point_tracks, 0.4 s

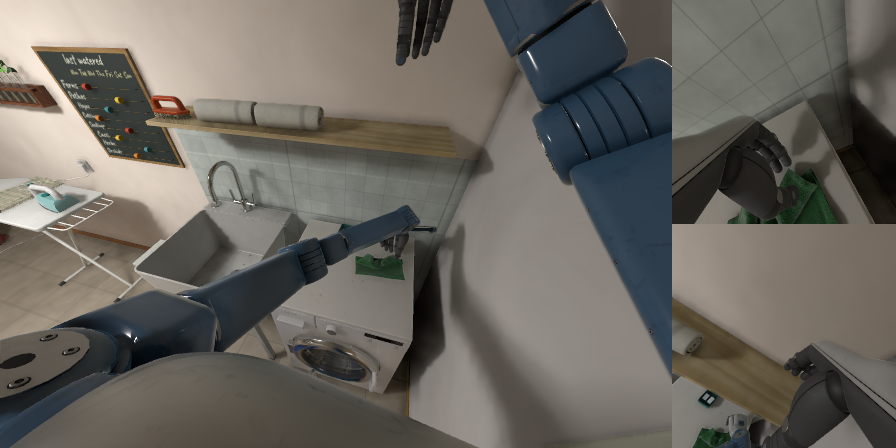R 167 -408 534, 0 75 66, 34 -63 70, 136, tips 21 -16 175, 30 148 177, 6 149 178, -18 150 173, -40 147 146. L 283 135 1066, -2 87 49, -7 49 -87, 34, tips 21 -40 177, 30 -95 178, 6 -95 178, -18 -96 172, -40 -99 155. Camera 868, 0 -75 -67
0: (417.4, -23.3, 0.454)
1: (400.8, 54.5, 0.479)
2: (408.9, 48.6, 0.589)
3: (0.021, -0.016, 0.175)
4: (0.030, 0.148, 0.177)
5: (0.006, 0.149, 0.178)
6: (-0.018, 0.150, 0.173)
7: (-0.040, 0.147, 0.146)
10: (398.8, 229.9, 1.007)
11: (395.7, 255.0, 1.042)
12: (393.8, 248.2, 1.089)
13: (0.021, -0.040, 0.177)
14: (0.030, -0.095, 0.178)
15: (0.006, -0.095, 0.178)
16: (-0.018, -0.096, 0.172)
17: (-0.040, -0.099, 0.155)

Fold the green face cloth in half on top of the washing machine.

0: (416.6, -23.8, 0.453)
1: (400.0, 54.3, 0.478)
2: (408.3, 48.3, 0.588)
10: (398.1, 233.5, 1.022)
11: (395.0, 258.1, 1.058)
12: (393.1, 250.9, 1.107)
13: (0.021, -0.038, 0.177)
14: (0.030, -0.096, 0.178)
15: (0.006, -0.094, 0.178)
